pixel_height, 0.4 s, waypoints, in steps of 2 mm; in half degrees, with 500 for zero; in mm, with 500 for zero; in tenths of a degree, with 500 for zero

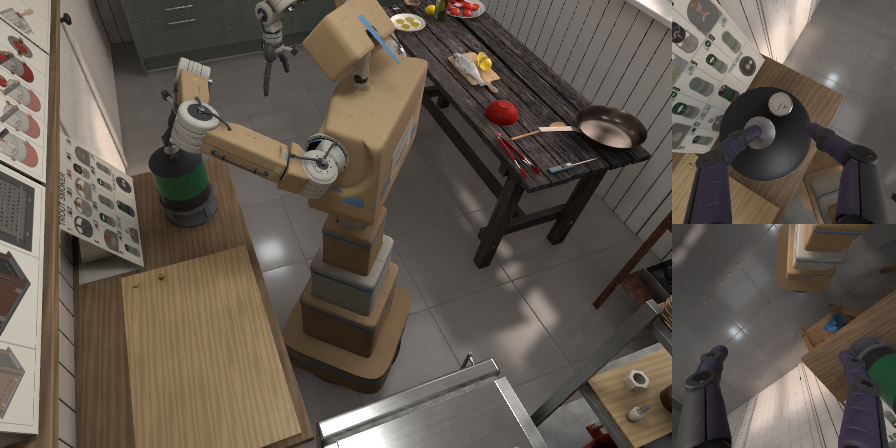R -182 911 1382, 0 100 0, -39 0 -92, 126, tips 0 -74 146, 0 74 147. L -464 950 1131, -36 89 28, 62 1 78, 52, tips 0 35 146, 0 -34 146. Base. Camera 2148, 1 77 64, 100 -2 0

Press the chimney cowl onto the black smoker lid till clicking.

R276079618 L179139594500500499501t500500500i500499501 B500500500
